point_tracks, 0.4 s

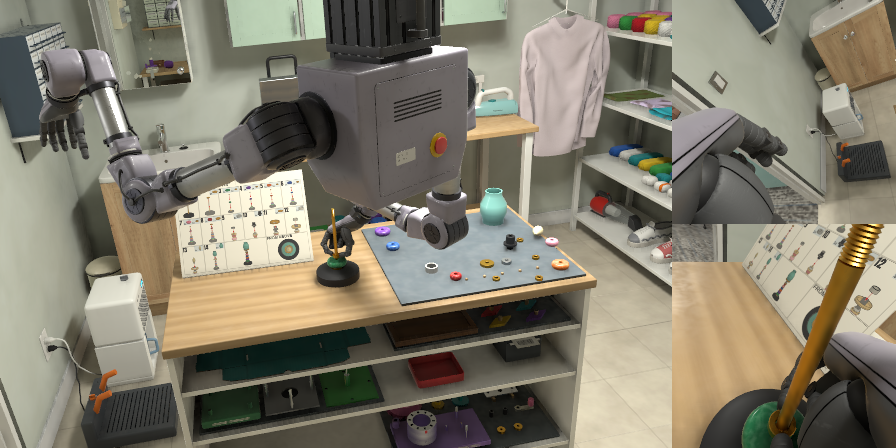R 1 100 1826, -11 99 9, -79 -14 60, 8, tips 15 29 108, 22 61 109, 5 44 66, -12 41 59, -27 38 54. L -599 -172 1401, 8 91 41, 63 27 -73, 96, tips 15 12 123, 26 -105 124, 5 -106 125, -16 -106 122, -40 -102 103. Base. Camera 901, -8 -91 -41
0: (339.6, 216.7, 1.816)
1: (339.0, 257.0, 1.818)
2: (331.6, 255.3, 1.835)
3: (0.015, 0.029, 0.108)
4: (0.022, 0.061, 0.109)
5: (0.005, 0.044, 0.066)
6: (-0.012, 0.041, 0.059)
7: (-0.027, 0.038, 0.054)
10: (62.4, 96.8, 1.352)
11: (84.1, 153.1, 1.359)
12: (68.0, 144.0, 1.443)
13: (0.015, 0.012, 0.123)
14: (0.026, -0.105, 0.124)
15: (0.005, -0.106, 0.125)
16: (-0.016, -0.106, 0.122)
17: (-0.040, -0.102, 0.103)
base: (0.000, 0.000, 0.000)

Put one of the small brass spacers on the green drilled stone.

0: (339.9, 219.2, 1.819)
1: (339.6, 259.5, 1.820)
2: (331.5, 257.7, 1.839)
3: (0.015, 0.028, 0.108)
4: (0.022, 0.062, 0.109)
6: (-0.011, 0.041, 0.059)
7: (-0.027, 0.039, 0.054)
10: (62.5, 96.9, 1.352)
11: (84.2, 153.2, 1.359)
12: (68.1, 144.1, 1.443)
